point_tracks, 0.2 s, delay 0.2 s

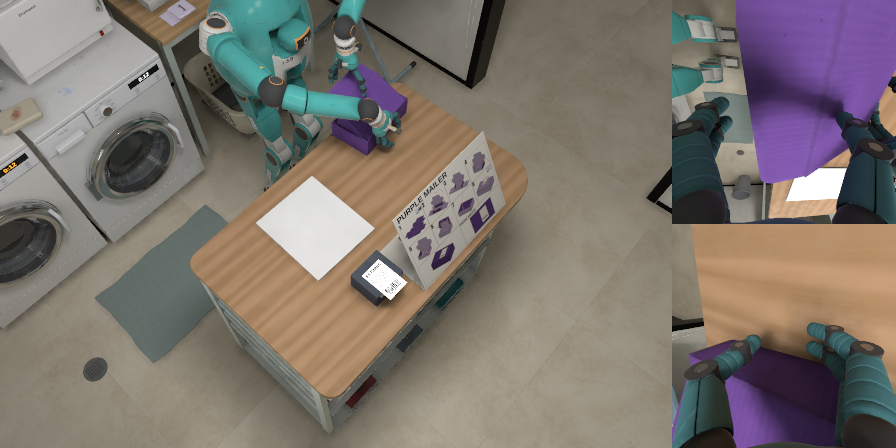R 202 -317 2055, 43 18 88, -45 89 4, 50, tips 0 -35 145, 12 33 147, -12 33 147. L 43 -484 2047, 7 59 81, 77 48 -42, 119, tips 0 69 146, 12 -68 147, -12 -68 147. Base. Camera 2575, -4 -48 -87
0: (380.1, 121.4, 1.949)
1: (397.1, 123.7, 2.053)
2: (387.9, 141.7, 2.056)
3: (0.000, -0.035, 0.145)
4: (0.012, 0.033, 0.147)
5: (-0.012, 0.033, 0.147)
10: (345.3, 56.5, 1.950)
11: (363.0, 92.2, 2.018)
12: (332.0, 76.9, 2.076)
13: (0.000, 0.069, 0.146)
14: (0.012, -0.068, 0.147)
15: (-0.012, -0.068, 0.147)
base: (0.000, 0.000, 0.000)

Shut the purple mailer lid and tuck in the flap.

0: (380.1, 121.5, 1.949)
1: (397.1, 123.7, 2.053)
2: (387.9, 141.7, 2.056)
3: (0.000, -0.034, 0.146)
5: (-0.012, 0.033, 0.146)
10: (354.7, 59.4, 1.941)
11: (368.5, 95.2, 2.022)
12: (336.9, 76.2, 2.065)
14: (0.012, -0.067, 0.147)
15: (-0.012, -0.067, 0.147)
